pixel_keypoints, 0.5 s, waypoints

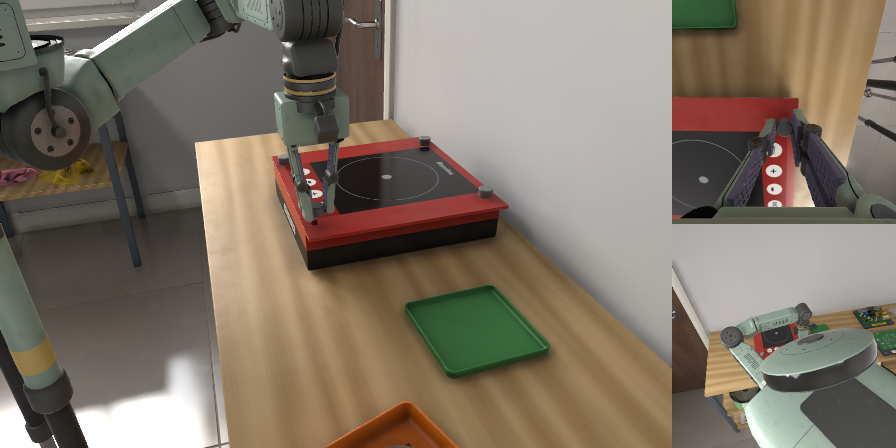R -26 -31 731, 4 87 49, -96 16 -22, 19. Base. Camera 441, -3 -87 -50

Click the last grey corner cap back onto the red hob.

R473342512488465510467469513 B500500500
